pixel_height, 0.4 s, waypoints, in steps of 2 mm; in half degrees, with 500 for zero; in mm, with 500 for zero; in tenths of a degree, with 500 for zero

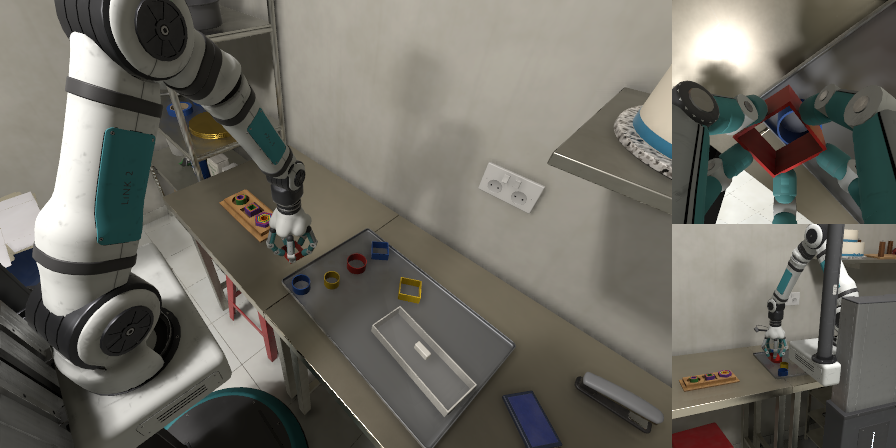R -101 671 601, 0 100 -1, 63 -1 -78, 48, tips 0 -32 146, 29 -10 146, 19 26 146, -18 26 146, -29 -10 146. Base. Camera 1595, 2 69 72, 100 -3 0

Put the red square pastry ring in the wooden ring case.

R270217462501496500485t500505499i494502498m499495498r501494498l506502498 B500500500
